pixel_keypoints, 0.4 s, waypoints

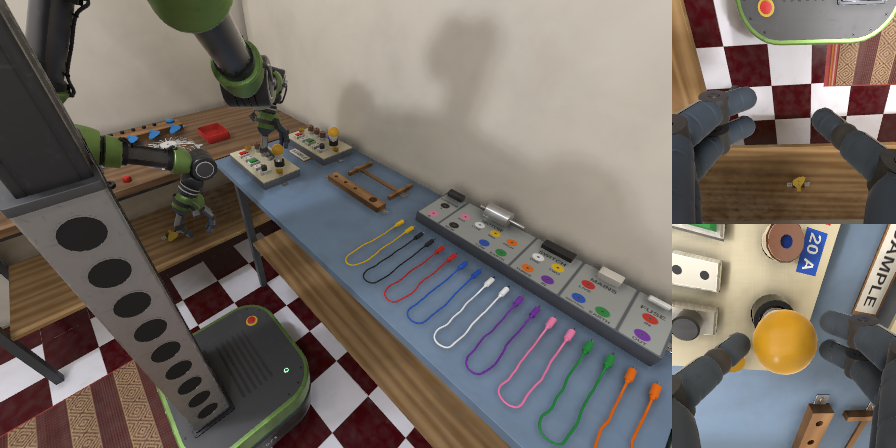R -210 -267 1106, 12 61 78, 51 -71 48, 49, tips 0 -33 145, 12 33 146, -12 33 146. L -449 21 1011, 0 76 65, -84 35 -41, 40, tips 0 29 145, 12 -28 147, -12 -28 146. Base. Camera 1413, 0 -76 -65

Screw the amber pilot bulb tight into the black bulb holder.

R439344499445398496438378502t500500500i500500500m500500500 L352464500352514498373502502t500500500i500500500m500500500 B500500500
